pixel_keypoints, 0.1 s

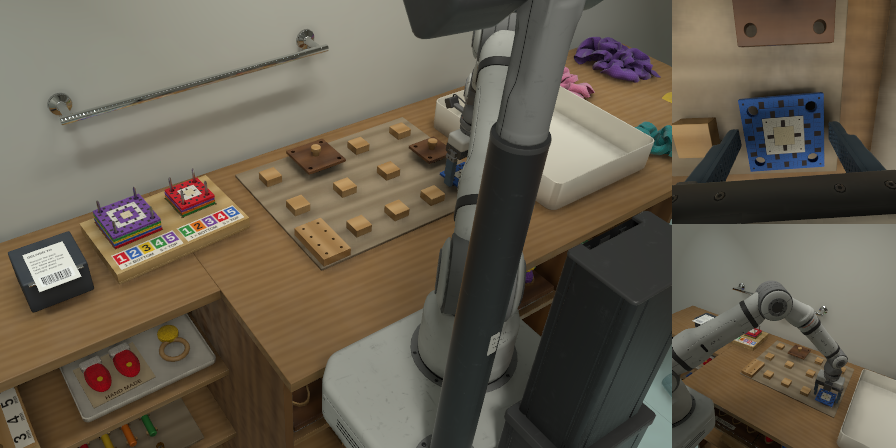R 298 -118 1636, -5 74 67, 81 -36 46, 90. Base. Camera 994, 2 -77 -64

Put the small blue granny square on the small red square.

R636359500612433503640413497 B500500500
